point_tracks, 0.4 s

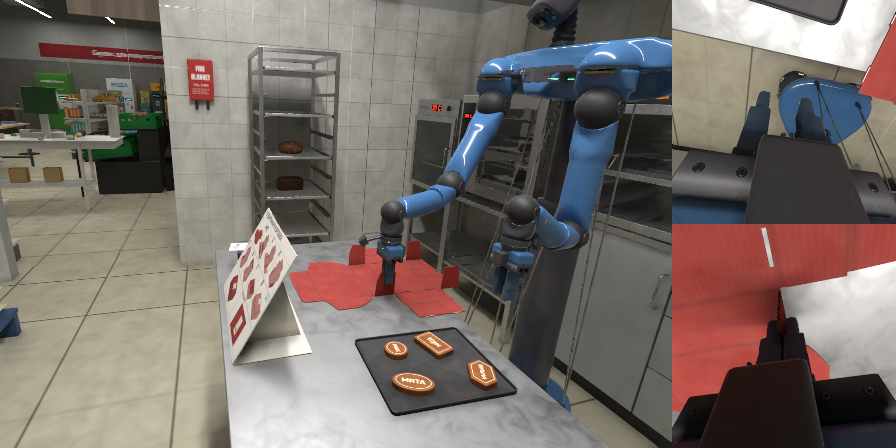R 166 177 1258, -4 95 30, 30 29 -91, 7. L 439 180 1027, -11 96 25, -33 -27 90, 30. Base. Camera 1398, 4 -95 -30
0: (389.4, 243.1, 1.222)
1: (384.7, 276.3, 1.270)
2: (388.2, 279.8, 1.246)
10: (512.3, 248.1, 0.997)
11: (495.3, 287.3, 1.049)
12: (508.9, 295.5, 1.004)
base: (0.000, 0.000, 0.000)

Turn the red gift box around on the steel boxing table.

0: (382.8, 243.5, 1.215)
1: (377.0, 275.7, 1.271)
2: (383.0, 281.7, 1.230)
10: (512.3, 248.1, 0.997)
11: (495.3, 287.3, 1.049)
12: (508.8, 295.4, 1.004)
